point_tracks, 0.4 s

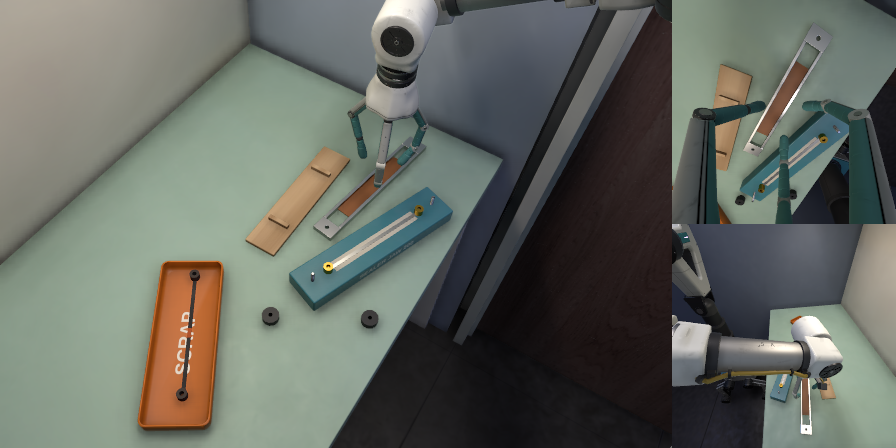R 80 -105 1069, -5 58 82, 77 55 -34, 64, tips 0 -39 200, 33 20 200, -33 19 199. Base. Camera 881, 5 -57 -82
0: (388.3, 114.7, 0.971)
1: (361.6, 151.6, 1.084)
2: (399.1, 176.0, 1.055)
3: (0.000, -0.039, 0.200)
4: (0.033, 0.020, 0.200)
5: (-0.033, 0.019, 0.199)
base: (0.000, 0.000, 0.000)

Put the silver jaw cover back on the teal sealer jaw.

0: (385.6, 126.6, 0.993)
1: (359.7, 161.5, 1.106)
2: (396.4, 185.6, 1.077)
3: (0.000, -0.039, 0.199)
4: (0.033, 0.020, 0.199)
